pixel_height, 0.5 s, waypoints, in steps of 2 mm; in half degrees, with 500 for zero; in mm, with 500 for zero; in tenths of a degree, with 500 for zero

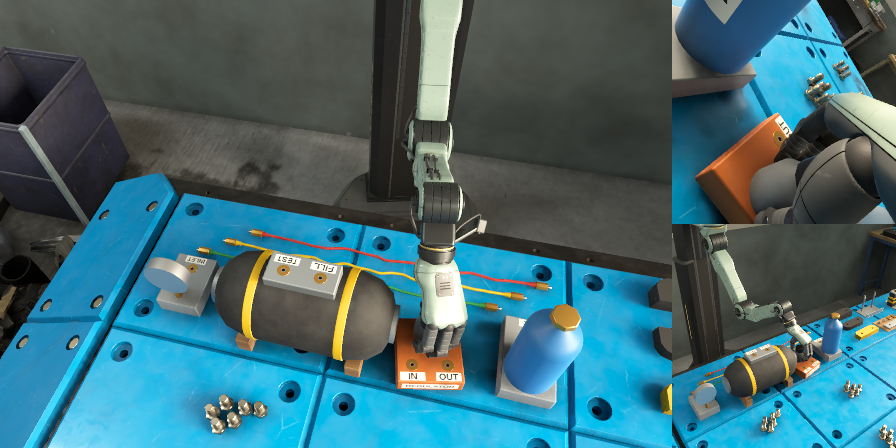R 155 928 443, -20 98 -4, 21 0 -98, 47, tips 21 22 149, 28 87 150, 5 87 150, -16 80 145. Base. Camera 1790, -2 80 60, 100 3 0

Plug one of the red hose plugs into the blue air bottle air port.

R432329434500472500485t500548484i499470491m501484494r500500500 B500500500
